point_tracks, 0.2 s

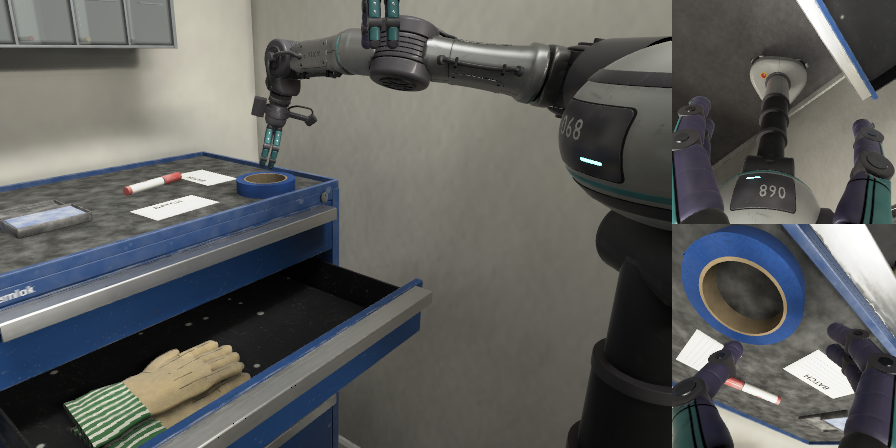R -124 -124 909, -27 85 45, 13 50 -86, 52, tips 0 -32 96, 8 31 97, -8 31 97. L 35 -170 463, 0 95 33, -8 -33 94, 83, tips 0 50 96, 8 -49 97, -8 -49 97. Camera 1219, 0 -95 -33
0: (281.1, 89.0, 0.855)
1: (265.9, 146.4, 0.940)
2: (266.3, 161.8, 0.878)
3: (0.000, -0.032, 0.096)
4: (0.008, 0.031, 0.097)
5: (-0.008, 0.031, 0.097)
10: (377.3, -116.5, 0.423)
11: (365.9, 37.7, 0.511)
12: (383.1, 35.2, 0.414)
13: (0.000, 0.050, 0.096)
14: (0.008, -0.049, 0.097)
15: (-0.008, -0.049, 0.097)

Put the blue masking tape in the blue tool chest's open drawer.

0: (282.2, 104.4, 0.864)
1: (267.1, 161.1, 0.944)
2: (267.5, 174.6, 0.892)
3: (0.000, -0.024, 0.096)
4: (0.008, 0.024, 0.097)
5: (-0.008, 0.024, 0.097)
10: (377.5, -116.4, 0.423)
11: (366.0, 37.7, 0.511)
12: (383.3, 35.2, 0.414)
